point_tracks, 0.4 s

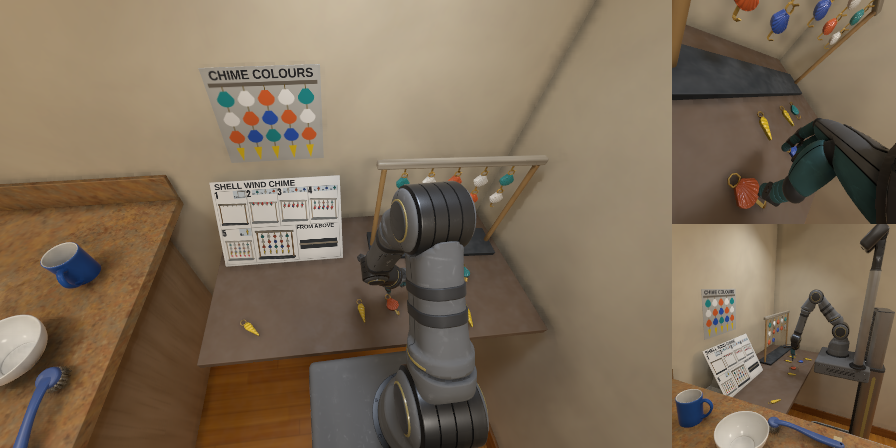R 188 190 809, 2 67 75, 92 -31 25, 33, tips 12 8 104, 12 70 105, 6 37 62. Base. Head -7 49. Camera 820, 0 -66 -75
0: (403.8, 263.9, 0.719)
1: (389.5, 289.0, 0.802)
2: (404.6, 282.5, 0.815)
3: (0.012, 0.008, 0.104)
4: (0.012, 0.070, 0.105)
5: (0.006, 0.037, 0.062)
base: (0.000, 0.000, 0.000)
head: (-0.118, 0.848)

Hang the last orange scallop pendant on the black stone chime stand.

0: (398.1, 272.1, 0.739)
1: (386.5, 299.2, 0.813)
2: (401.0, 292.4, 0.828)
